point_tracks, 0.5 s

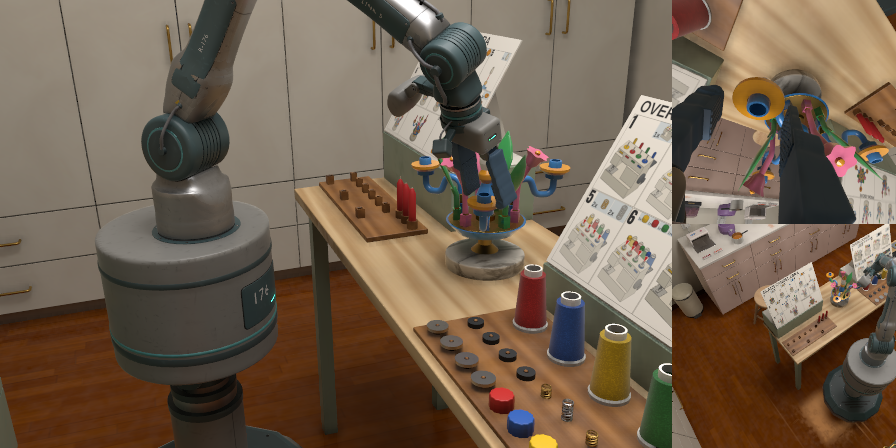R 232 -64 1174, 25 73 63, -59 -40 70, 63. Base. Camera 1330, -5 -93 -36
0: (463.4, 126.9, 1.098)
1: (491.1, 194.5, 1.145)
2: (455.0, 176.5, 1.203)
base: (0.000, 0.000, 0.000)

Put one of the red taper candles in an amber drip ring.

0: (444.7, 81.4, 1.108)
1: (470.1, 150.7, 1.159)
2: (428.1, 139.0, 1.206)
